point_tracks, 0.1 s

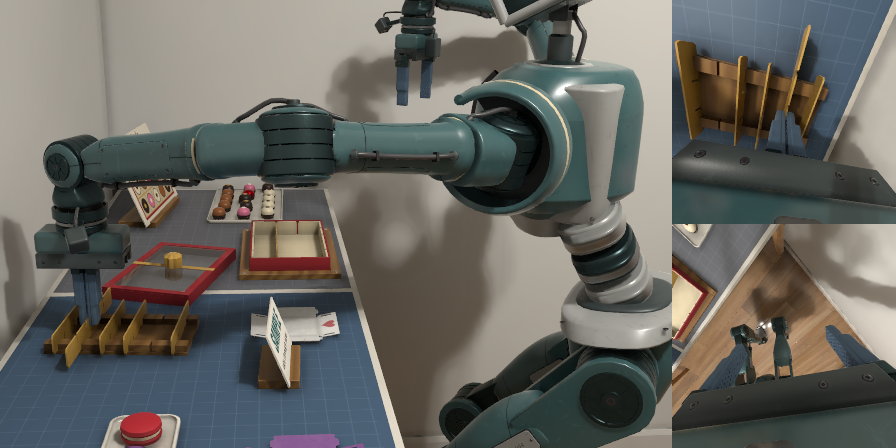R 156 -255 1570, -2 95 30, 46 -25 85, 110. L -328 121 1054, -1 96 30, -100 -1 -1, 1. Base. Camera 467, 2 -95 -30
0: (416.2, 32.7, 1.534)
1: (400.4, 98.6, 1.514)
2: (425.2, 90.9, 1.625)
10: (81.1, 227.8, 1.018)
11: (81.0, 313.5, 1.054)
12: (96.6, 313.6, 1.054)
base: (0.000, 0.000, 0.000)

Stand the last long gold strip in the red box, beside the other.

0: (416.3, 32.6, 1.534)
1: (400.5, 98.6, 1.514)
2: (425.3, 90.9, 1.625)
10: (88.7, 201.6, 1.019)
11: (88.5, 288.1, 1.055)
12: (103.5, 288.2, 1.055)
